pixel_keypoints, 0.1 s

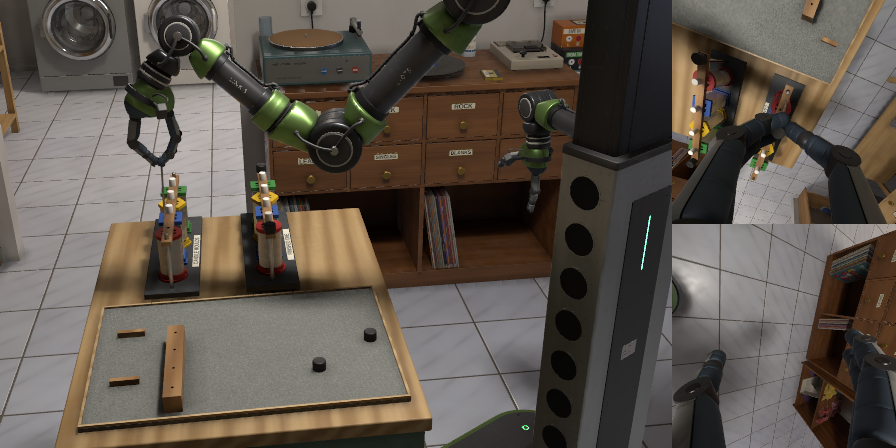R 474 -104 2252, -19 57 80, -34 -80 49, 126, tips 0 -75 146, 12 74 147, -12 74 147. L -337 -126 1643, 5 89 44, -92 21 -32, 0, tips 0 9 144, 12 -3 145, -12 -14 146. Base. Camera 1717, -1 -90 -44

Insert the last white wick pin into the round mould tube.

R697396500i500500500m500500500 L313312503319404504327401502t500494498i500498501m500511495 B500500500
